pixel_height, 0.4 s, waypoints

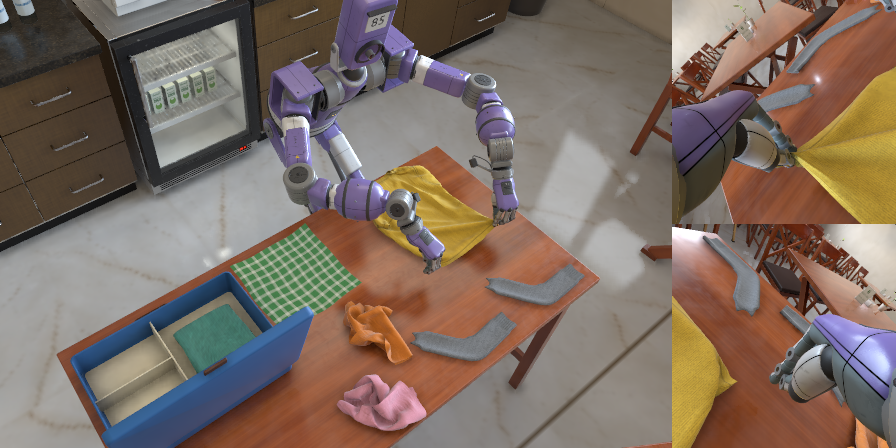R 318 1413 1039, 7 100 -6, 78 -9 -62, 0, tips 13 48 120, 23 45 124, 2 49 125, -12 51 121. L 543 1412 1209, 2 100 -9, -21 9 97, 0, tips 15 -42 125, 23 -53 127, 5 -46 124, -12 -47 121. Base. Camera 1486, 3 77 64, 100 -3 0

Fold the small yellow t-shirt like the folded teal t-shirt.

R430262071500487500523t496476501i505522505m499519503r499514500 L496220073t505465482i496523490m500507497r500500500 B500500500
